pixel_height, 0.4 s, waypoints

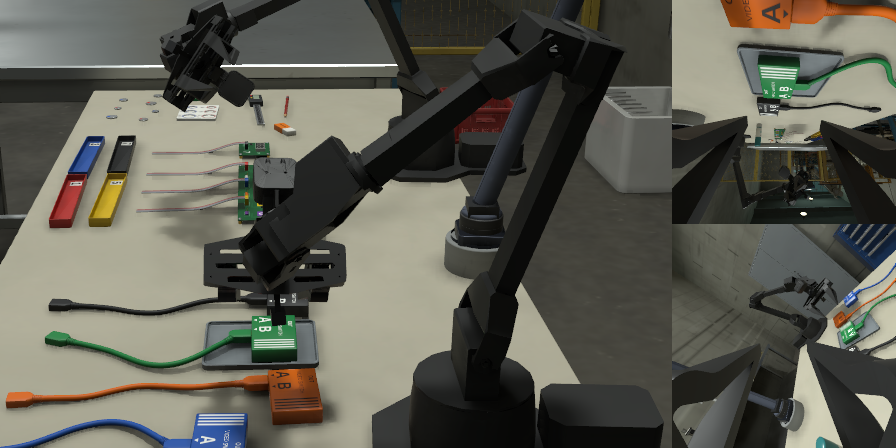R -159 354 1461, 46 0 -89, -54 79 -28, 42. L -69 507 1069, -11 64 76, -99 -4 -11, 66. Camera 618, 1 37 93, 100 -1 0

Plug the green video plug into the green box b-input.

R221075264500500500500 L274265154500502501499
